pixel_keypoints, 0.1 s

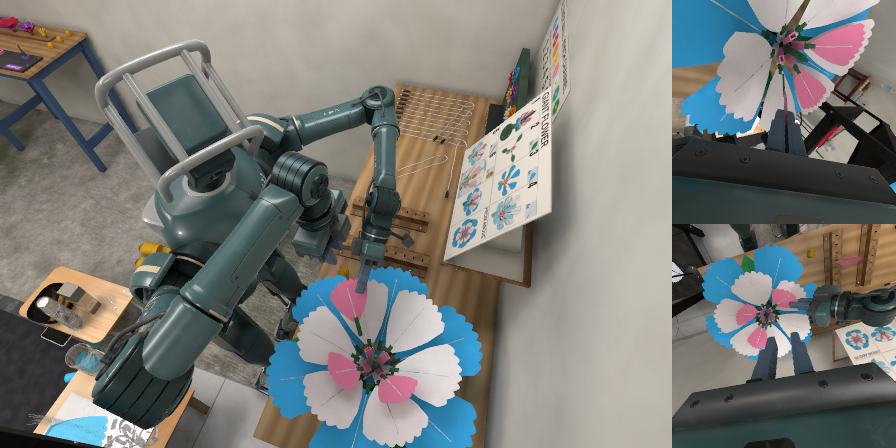R -4 50 671, 21 53 82, 34 -83 45, 20. L 57 149 881, -24 95 20, 1 20 -98, 1. Base. Camera 1877, -3 -59 -81

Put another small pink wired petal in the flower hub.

R476476489491547490499518489 L539535513527607516527604508 B500500500
